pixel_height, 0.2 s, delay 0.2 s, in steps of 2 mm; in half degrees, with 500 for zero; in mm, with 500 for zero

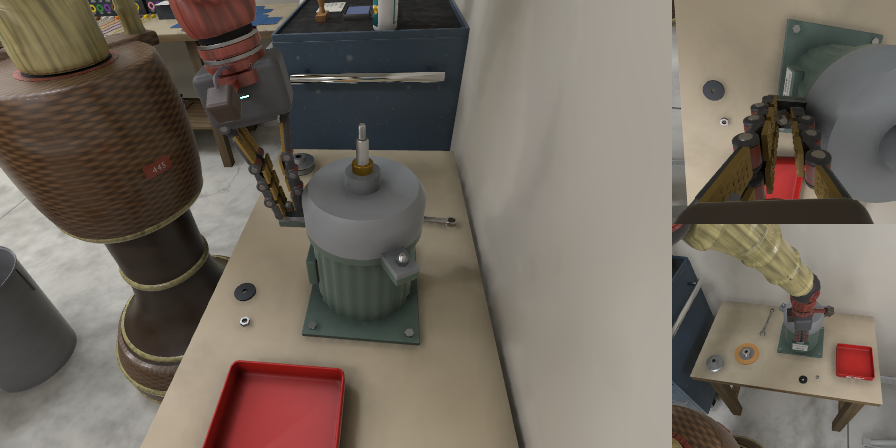R -85 291 391, 15 99 -2, 99 -15 5, 12. Camera 1191, -4 66 75, 100 6 0

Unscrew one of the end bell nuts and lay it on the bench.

R286196450492434508515
